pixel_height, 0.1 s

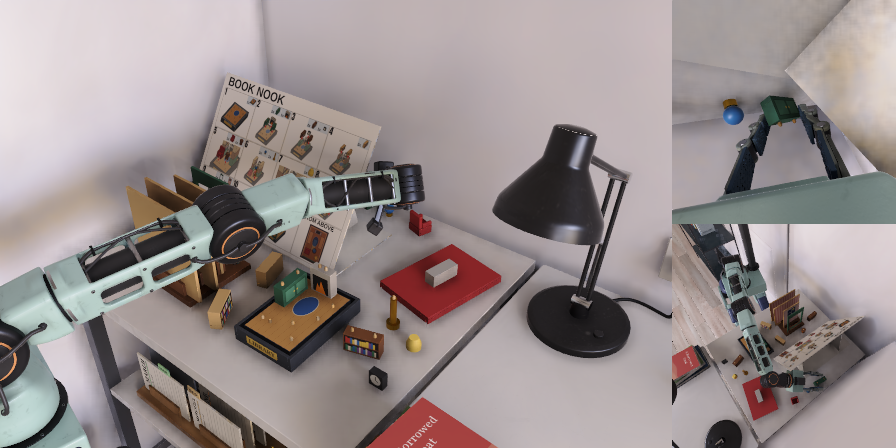R 40 778 1262, -24 53 81, -97 -17 -17, 52. Base. Camera 817, -2 57 82, 100 3 0

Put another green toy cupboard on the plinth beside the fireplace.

R363189038500500500460
